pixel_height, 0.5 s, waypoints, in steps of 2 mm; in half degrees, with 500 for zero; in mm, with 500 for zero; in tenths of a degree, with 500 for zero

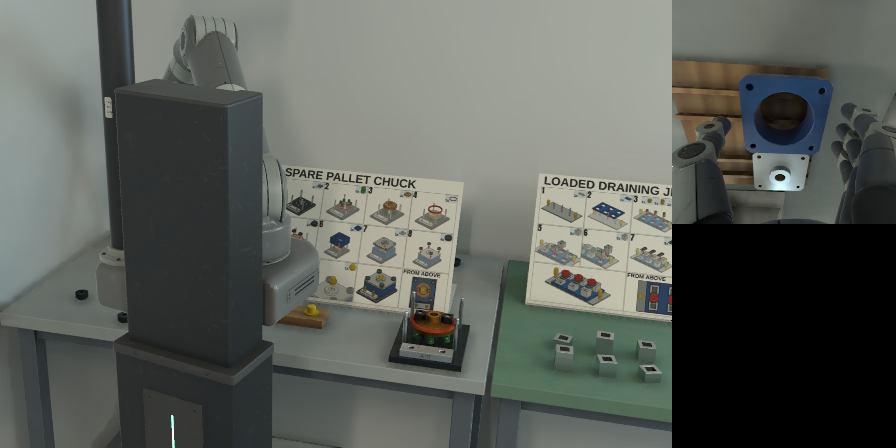R -379 724 2025, 1 100 1, 21 -1 98, 146, tips 0 -86 176, 30 84 178, 0 84 178, -30 83 178. Base. Camera 1575, 1 34 94, 100 -3 0

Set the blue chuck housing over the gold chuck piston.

R173229407501501501501t500499499i500499500m500499500r500500500 B500500500
